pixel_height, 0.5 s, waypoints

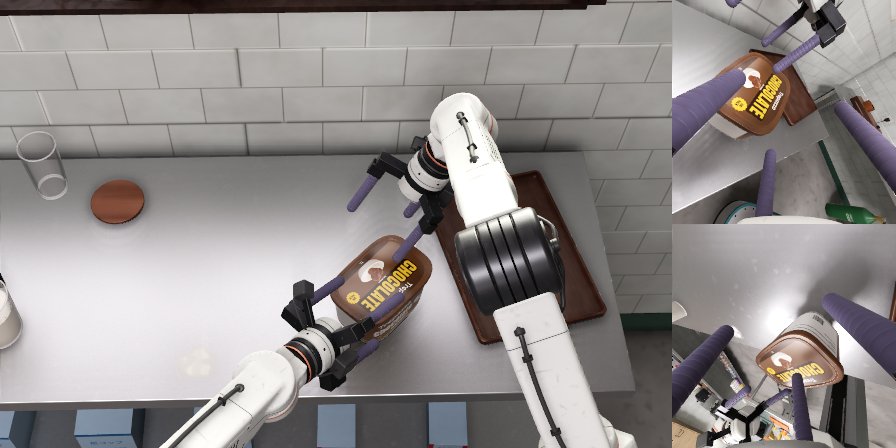R 99 1300 881, -44 89 -13, 62 41 67, 116. L 65 1278 708, 62 35 70, 62 -77 -16, 116. Camera 1463, 1 83 56, 100 -1 0

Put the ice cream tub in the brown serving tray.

R438214163497502501500 L431297185501501500500
